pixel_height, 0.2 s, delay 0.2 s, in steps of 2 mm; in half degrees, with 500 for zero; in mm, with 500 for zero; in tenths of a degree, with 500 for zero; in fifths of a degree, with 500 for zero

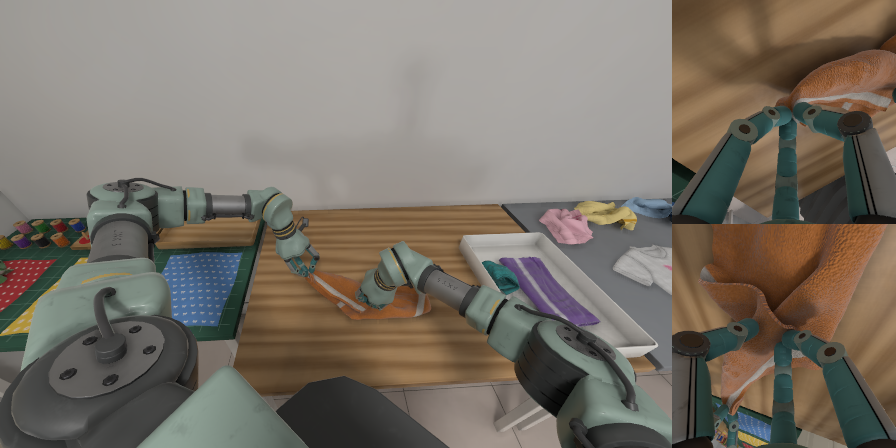R 90 619 418, -18 94 28, -39 19 -90, 17, tips 0 -36 146, 6 3 148, -6 2 148. L -94 588 496, 25 97 -5, 96 -25 14, 4, tips 0 19 147, 4 2 148, -6 1 148. Base. Head 37 39. Camera 1438, 0 63 77, 100 0 0

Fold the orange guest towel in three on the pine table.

R367297410500500500484t500508500i493498499m507498499 L304270425500500500516t500483491i473511480m528512480 B500500500 E500500
